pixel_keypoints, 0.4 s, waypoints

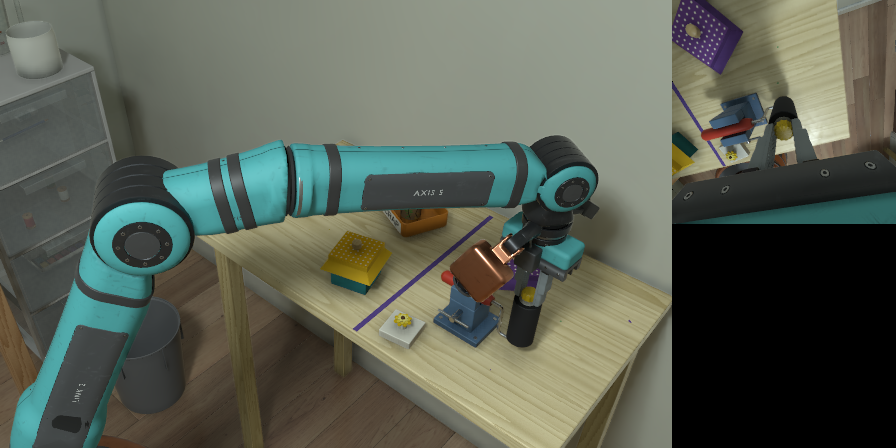R 303 106 1088, 1 78 62, 70 45 -56, 23. Camera 902, -1 -78 -62

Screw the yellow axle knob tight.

R705512500673594496711608503
